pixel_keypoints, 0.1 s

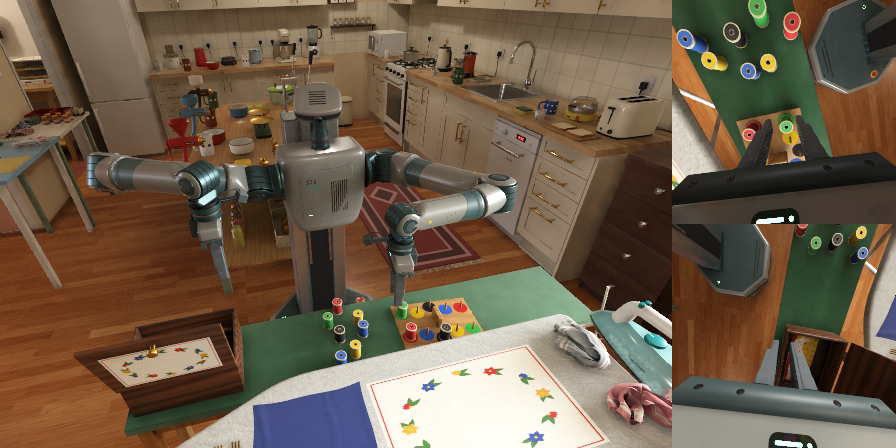R -291 120 937, 4 84 54, 29 50 -81, 20. L 173 206 1051, 3 84 54, -6 -53 84, 43. Base. Camera 1633, -3 -84 -54

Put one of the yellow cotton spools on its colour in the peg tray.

R376511500 L553557496551595497552619497 B500500500
